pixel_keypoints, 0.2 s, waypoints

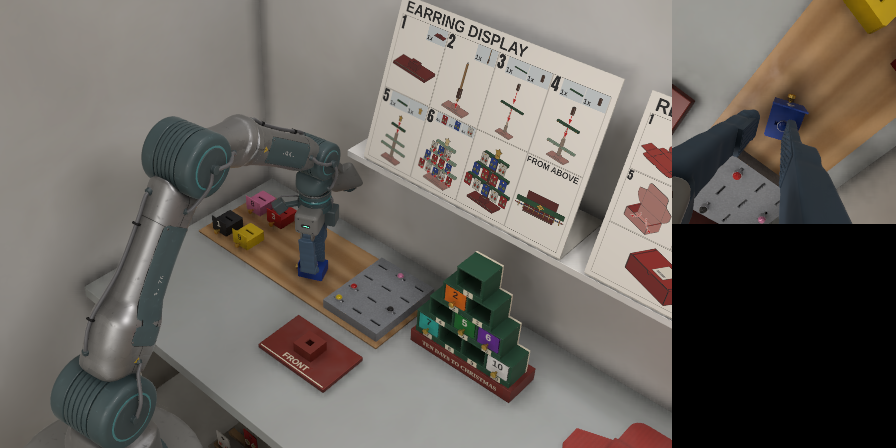R -41 67 1892, 0 78 62, 30 -59 75, 32. Base. Camera 1277, 0 -78 -62

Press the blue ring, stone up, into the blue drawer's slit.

R474472500473559495484529502 B500500500
